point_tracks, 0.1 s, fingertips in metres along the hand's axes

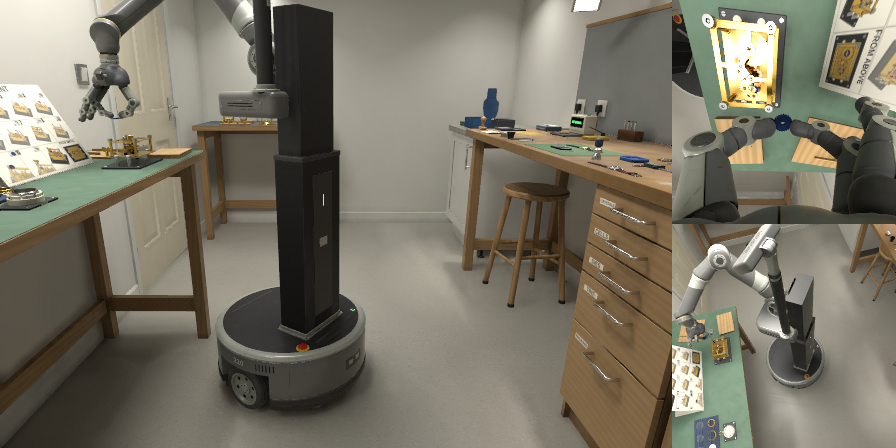R -768 -372 1516, -3 95 30, -100 -2 -3, 17, tips 0 -23 158, 30 100 174, 0 17 160, -30 105 172. Base. Camera 1130, 0 -96 -30
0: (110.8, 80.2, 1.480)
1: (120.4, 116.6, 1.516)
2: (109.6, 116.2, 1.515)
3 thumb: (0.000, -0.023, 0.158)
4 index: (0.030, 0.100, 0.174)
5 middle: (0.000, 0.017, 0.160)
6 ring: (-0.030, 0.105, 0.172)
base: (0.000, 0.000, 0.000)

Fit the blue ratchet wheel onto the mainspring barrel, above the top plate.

0: (113.2, 81.6, 1.435)
1: (121.0, 118.9, 1.471)
2: (114.3, 118.8, 1.469)
3 thumb: (0.000, -0.020, 0.156)
5 middle: (0.000, 0.012, 0.157)
6 ring: (-0.030, 0.100, 0.174)
